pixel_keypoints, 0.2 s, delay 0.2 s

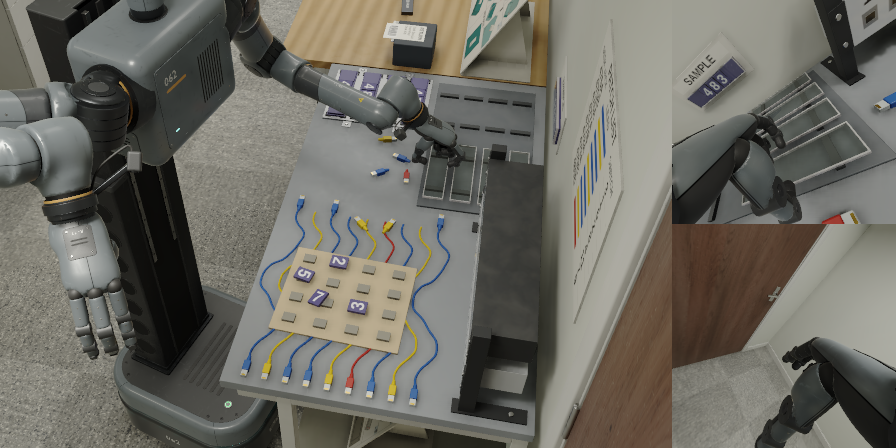R -291 110 1016, 0 68 73, 31 69 -65, 96, tips 17 -13 122, 29 106 123, 6 107 125, -18 107 121. L 244 -145 1868, 1 68 73, -100 -1 2, 29, tips 17 -15 108, 27 -77 110, 6 -44 75, -13 -40 67. Base. Camera 1296, -1 -68 -73

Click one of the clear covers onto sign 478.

R258533500 L604357503588414503611414503t500501500i499500500m500500500r500500500 B500500500
